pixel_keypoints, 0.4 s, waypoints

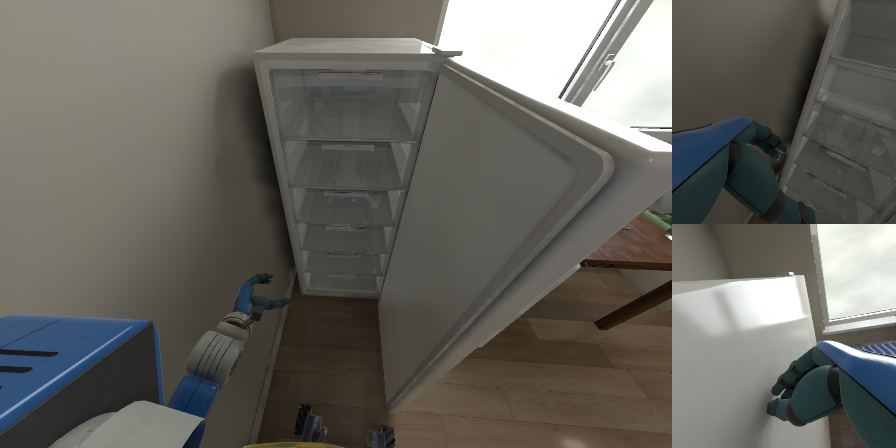R 340 -57 404, -82 31 48, 17 -67 72, 6, tips 15 36 125, 21 57 125, 4 57 126. L -160 177 604, 60 4 80, 68 50 -53, 75, tips 15 -2 124, 21 -92 125, 4 -92 125. Base. Head 12 43. Camera 783, 0 -73 -68

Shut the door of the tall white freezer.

R696389630622432623620423609t501500500i500500501 L398612501451616497430579504t500500500i500500500m500499500 B500500500
